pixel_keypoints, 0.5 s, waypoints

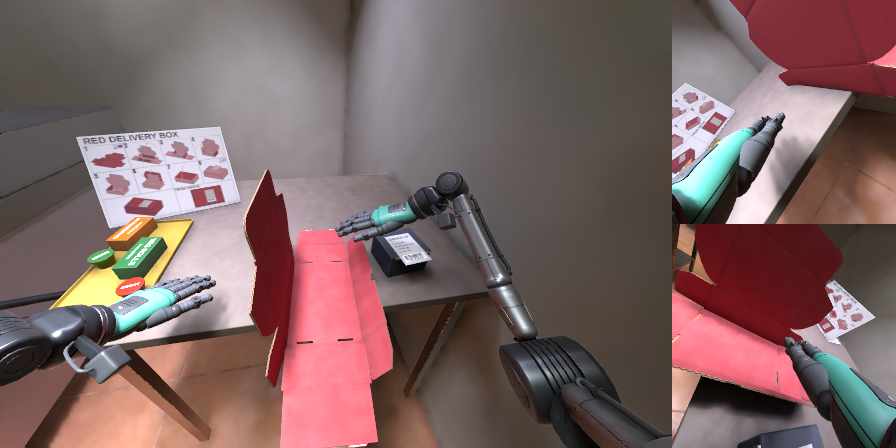R 103 61 567, -16 80 58, -96 -26 8, 30, tips 55 104 74, 27 144 97, 4 154 102, -17 145 97, -40 123 85. L -302 205 430, 0 75 67, -26 64 -72, 30, tips 56 -104 74, 27 -144 97, 4 -154 102, -18 -145 98, -40 -123 85. Base. Head -10 26. Camera 1285, 3 -82 -57

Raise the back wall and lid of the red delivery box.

R554475488547537491531532489t500500500i500500500m500500500r500500500l500500499 L303612487332677495349643486t500500500i500500500m500501500r500500500l500500500 B501499500 E501500
